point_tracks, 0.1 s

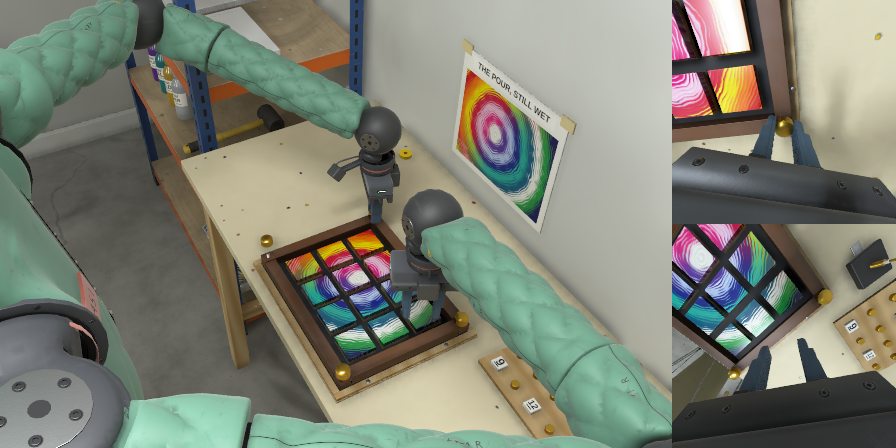R 142 142 1152, 1 71 70, 100 0 -2, 38. L 80 -24 1430, 1 71 70, -14 -69 71, 23. Base. Camera 1029, -1 -72 -70
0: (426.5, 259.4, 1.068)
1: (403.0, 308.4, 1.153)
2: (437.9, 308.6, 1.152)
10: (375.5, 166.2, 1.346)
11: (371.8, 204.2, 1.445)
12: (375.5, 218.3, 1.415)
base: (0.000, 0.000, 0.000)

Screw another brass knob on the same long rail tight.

0: (412.6, 265.0, 1.060)
1: (392.2, 320.2, 1.135)
2: (422.5, 307.9, 1.153)
10: (375.6, 166.2, 1.346)
11: (372.8, 208.0, 1.437)
12: (374.5, 214.6, 1.423)
